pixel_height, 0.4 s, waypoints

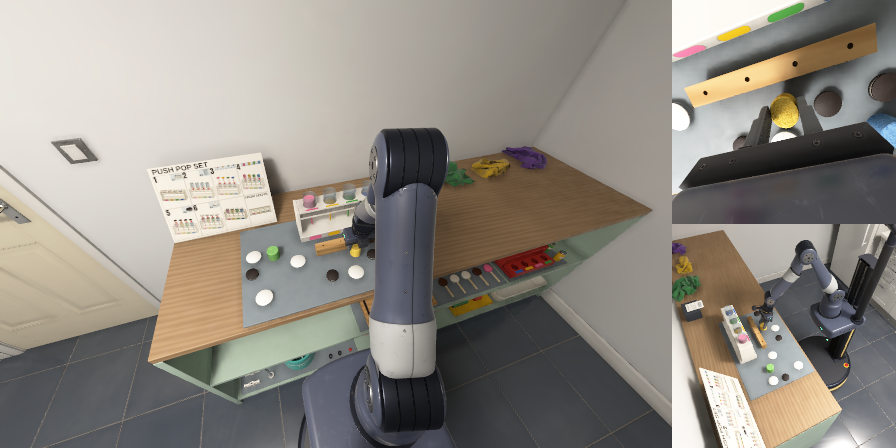R 73 673 544, -8 96 25, 95 0 30, 38. Base. Head -17 46. Camera 744, 0 72 70, 100 0 0

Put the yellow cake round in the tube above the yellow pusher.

R349213195500500500499 B500500500
